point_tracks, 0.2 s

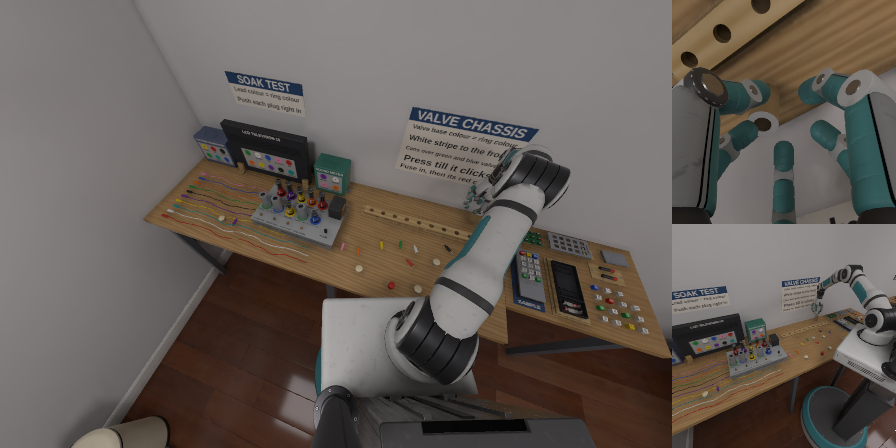R 604 -81 972, 0 55 84, 28 -81 53, 45, tips 0 -31 147, 30 -10 147, 18 25 147, -18 25 146, -29 -9 146. Base. Camera 913, 0 -55 -84
0: (490.4, 185.5, 0.872)
1: (474.6, 210.3, 0.955)
2: (473.9, 198.8, 0.990)
3: (0.000, -0.031, 0.147)
4: (0.030, -0.010, 0.147)
5: (0.018, 0.025, 0.147)
6: (-0.018, 0.025, 0.146)
7: (-0.029, -0.009, 0.146)
base: (0.000, 0.000, 0.000)

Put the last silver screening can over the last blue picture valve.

0: (497.2, 186.6, 0.876)
1: (480.7, 211.0, 0.960)
2: (480.3, 199.6, 0.994)
4: (0.030, -0.009, 0.147)
5: (0.018, 0.024, 0.146)
7: (-0.029, -0.009, 0.147)
